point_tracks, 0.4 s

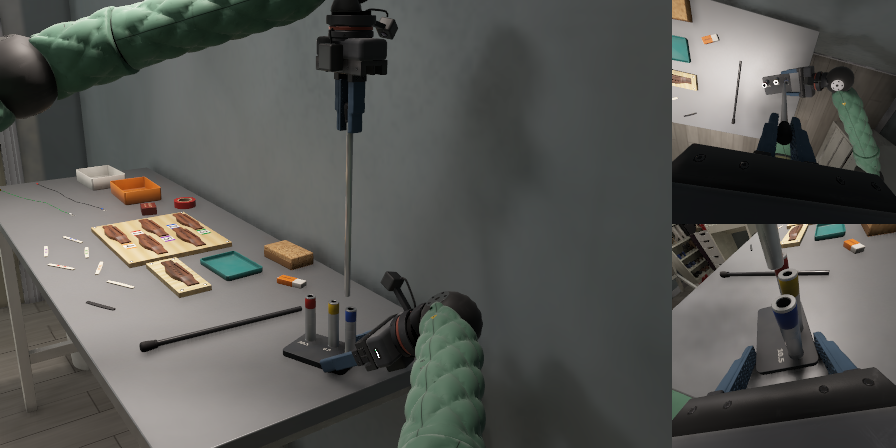R 13 209 1057, -73 33 60, 54 -26 80, 80. L 20 -148 954, -1 95 32, 57 26 -77, 17. Camera 545, 1 -95 -31
0: (401.6, 335.1, 0.985)
1: (326.1, 365.0, 1.017)
2: (358.7, 339.2, 1.097)
10: (349.8, 37.1, 0.917)
11: (355.9, 124.0, 0.940)
12: (341.1, 120.4, 0.969)

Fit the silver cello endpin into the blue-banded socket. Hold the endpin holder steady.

0: (401.5, 335.1, 0.985)
1: (327.8, 363.5, 1.021)
2: (357.1, 340.4, 1.093)
10: (353.6, 46.0, 0.916)
11: (356.3, 131.9, 0.946)
12: (348.2, 129.8, 0.961)
